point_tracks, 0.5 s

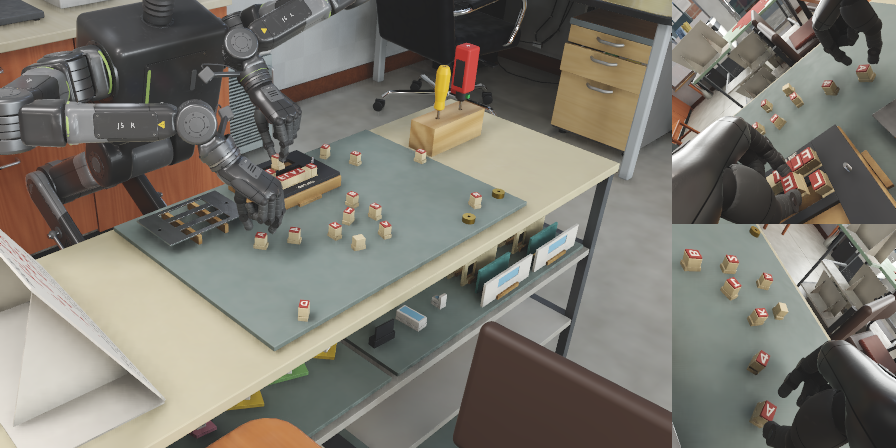R -135 2 1393, -4 85 52, 98 13 -14, 15, tips 15 25 125, 15 68 125, 7 44 74, -10 40 66, -22 39 59. L -118 -140 1561, 6 90 44, -70 -28 66, 5, tips 15 -33 124, 15 -62 125, 7 -45 63, -11 -43 56, -22 -42 51. Base. Camera 793, 4 -85 -52
0: (258.9, 164.4, 1.330)
1: (250.2, 222.8, 1.395)
2: (269.3, 225.4, 1.390)
3: (0.015, 0.025, 0.125)
4: (0.015, 0.068, 0.125)
5: (0.007, 0.044, 0.074)
6: (-0.010, 0.040, 0.066)
7: (-0.022, 0.039, 0.059)
10: (270.5, 95.2, 1.508)
11: (272.0, 151.9, 1.569)
12: (280.2, 154.6, 1.552)
13: (0.015, -0.033, 0.124)
14: (0.015, -0.062, 0.125)
15: (0.007, -0.045, 0.063)
16: (-0.011, -0.043, 0.056)
17: (-0.022, -0.042, 0.051)
base: (0.000, 0.000, 0.000)

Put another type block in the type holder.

0: (259.3, 164.3, 1.331)
1: (250.4, 222.7, 1.396)
2: (269.8, 225.4, 1.391)
5: (0.006, 0.044, 0.073)
7: (-0.021, 0.040, 0.059)
10: (271.3, 100.1, 1.515)
11: (273.4, 156.8, 1.573)
12: (279.9, 159.0, 1.560)
13: (0.016, -0.047, 0.120)
14: (0.017, -0.048, 0.121)
15: (0.007, -0.044, 0.063)
16: (-0.011, -0.043, 0.055)
